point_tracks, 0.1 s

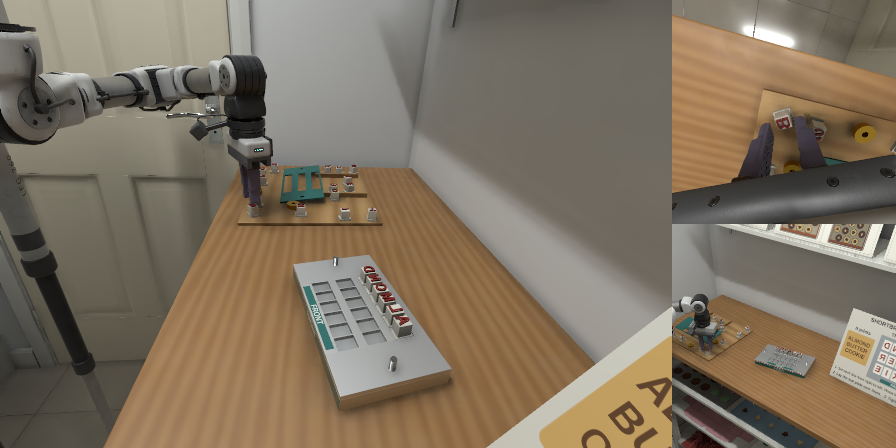R -173 -60 701, -4 89 46, -55 -41 73, 26. Base. Camera 329, 5 -89 -45
0: (246.1, 134.5, 0.646)
1: (254.8, 197.4, 0.684)
2: (246.5, 189.7, 0.718)
base: (0.000, 0.000, 0.000)

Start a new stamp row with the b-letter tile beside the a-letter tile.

0: (247.1, 137.7, 0.648)
1: (256.0, 200.1, 0.687)
2: (247.0, 192.5, 0.720)
